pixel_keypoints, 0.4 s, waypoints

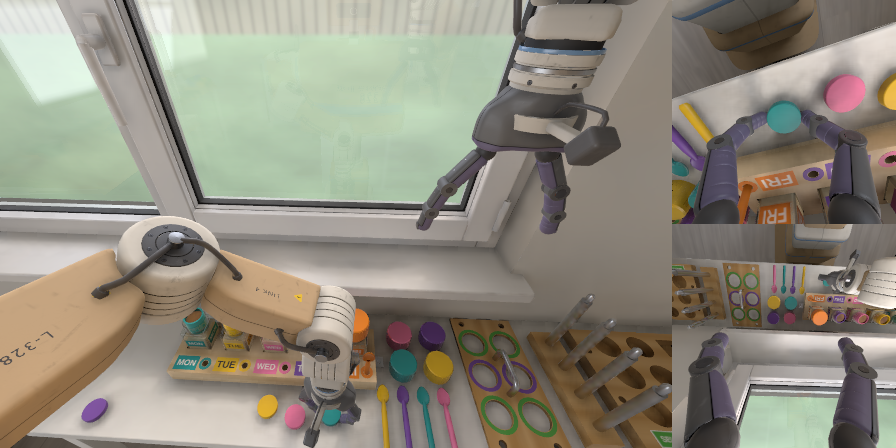R 181 -3 328, 0 79 61, -100 -3 4, 126, tips 0 -74 146, 0 74 147. L -11 374 541, 0 79 62, -95 -19 24, 37, tips 0 27 146, 0 -26 147. Base. Camera 644, 0 -79 -61

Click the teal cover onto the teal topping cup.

R692342500711498500588493500 L482724481474759480494770487t500496499i500506498 B500500500
